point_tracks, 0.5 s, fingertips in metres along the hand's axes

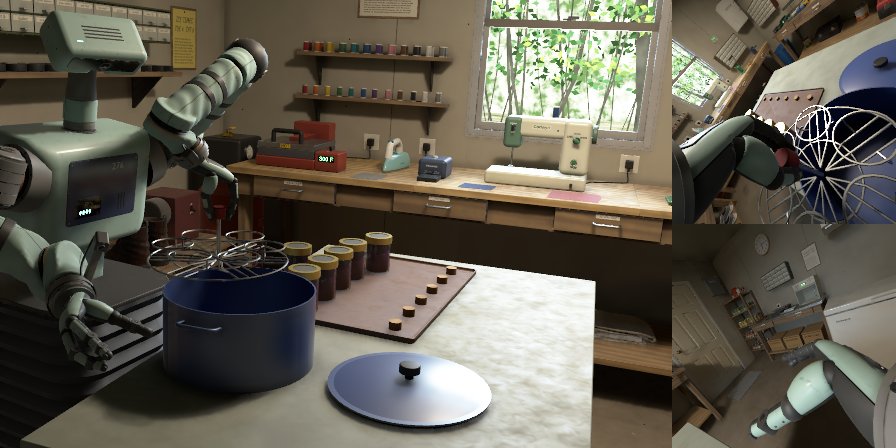R -268 152 904, 89 43 -17, -28 20 -94, 81, tips 13 -10 103, 20 86 105, 5 88 105. L -221 -19 1364, -5 97 23, -78 11 -62, 19, tips 13 -22 105, 20 -52 105, 6 -54 105. Base. Camera 571, 5 -97 -23
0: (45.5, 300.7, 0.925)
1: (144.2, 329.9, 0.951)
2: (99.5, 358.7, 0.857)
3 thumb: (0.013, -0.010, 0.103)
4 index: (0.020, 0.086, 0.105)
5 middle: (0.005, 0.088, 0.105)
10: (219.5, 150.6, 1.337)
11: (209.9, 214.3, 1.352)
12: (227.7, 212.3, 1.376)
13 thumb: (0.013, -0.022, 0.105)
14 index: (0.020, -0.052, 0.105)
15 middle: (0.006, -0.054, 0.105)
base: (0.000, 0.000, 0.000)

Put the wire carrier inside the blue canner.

0: (45.3, 300.6, 0.925)
1: (144.0, 329.8, 0.951)
2: (99.3, 358.5, 0.857)
3 thumb: (0.013, -0.011, 0.103)
4 index: (0.020, 0.088, 0.105)
10: (219.3, 150.0, 1.337)
11: (213.2, 213.3, 1.357)
12: (224.1, 212.1, 1.371)
13 thumb: (0.015, -0.042, 0.098)
14 index: (0.018, -0.041, 0.102)
15 middle: (0.005, -0.045, 0.101)
base: (0.047, -0.058, 0.076)
